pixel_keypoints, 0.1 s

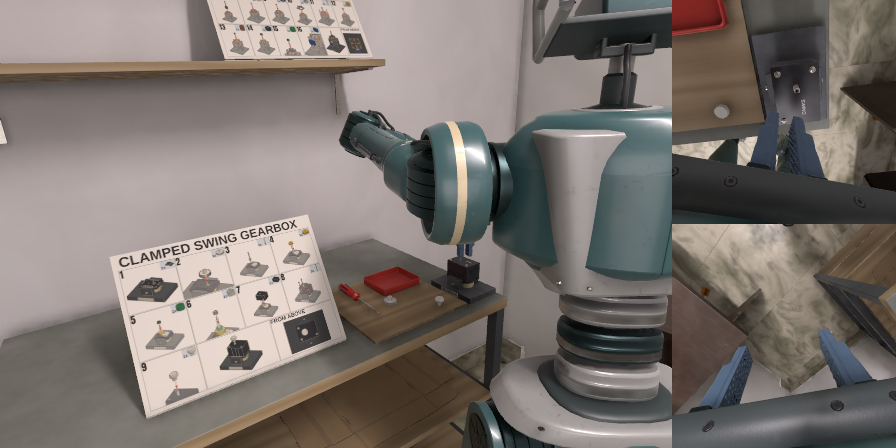R 638 24 966, 6 95 30, -100 4 5, 70. L 336 72 1056, 6 95 31, 98 -12 16, 13. Base. Camera 530, -6 -95 -30

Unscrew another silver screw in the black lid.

R771440500 L626473505631540497618538512 B500500500
